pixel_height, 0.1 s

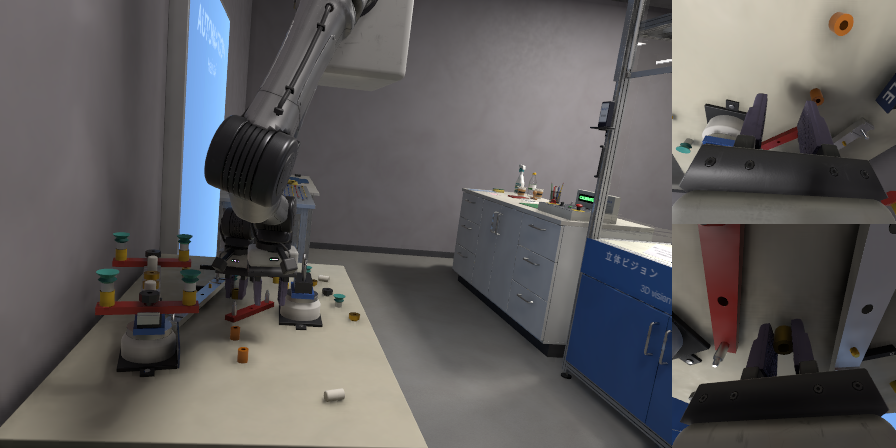R -206 407 1191, 0 100 0, -100 0 6, 19. L -102 338 979, 0 100 0, -97 0 -23, 37. Base. Camera 439, 2 18 98, 100 -10 0

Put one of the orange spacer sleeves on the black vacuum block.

R235291031500500500481 L257316073500497500500 B500500500
